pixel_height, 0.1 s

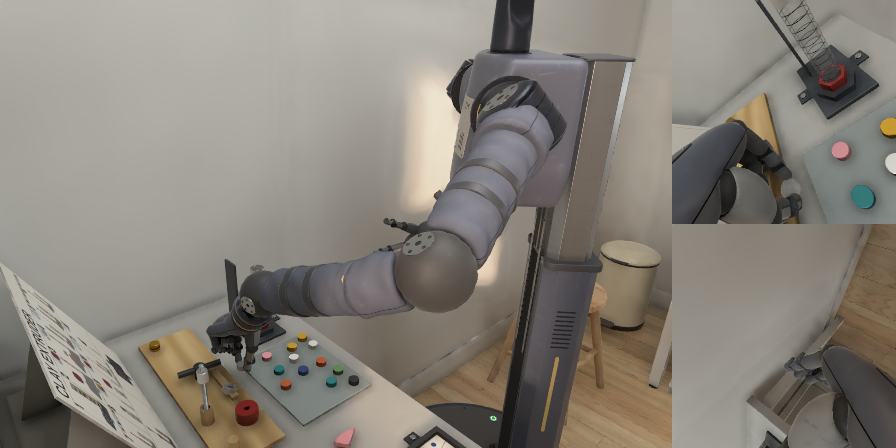R 124 543 1222, -97 -11 -23, -17 95 27, 96, tips 15 -12 123, 21 106 124, 4 106 125, -13 107 122, -28 104 102. L -174 594 775, 0 100 0, 68 0 -73, 6, tips 15 -32 125, 16 -63 125, 7 -45 66, -10 -42 58, -22 -41 53. Base. Camera 638, 0 38 93, 100 0 0

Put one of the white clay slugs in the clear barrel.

R382238096t500500500 L243337082500490499494t501492498i501506498m500500500r500500500l500500500 B500500500
